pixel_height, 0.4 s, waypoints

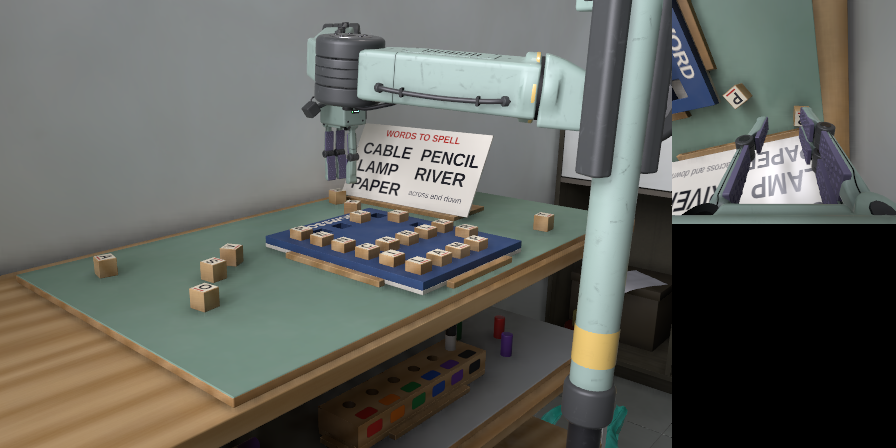R 13 255 1311, 1 100 -1, -56 1 83, 40. Base. Camera 335, 0 27 96, 100 1 0

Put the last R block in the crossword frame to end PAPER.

R336173071501503501500 B500500500
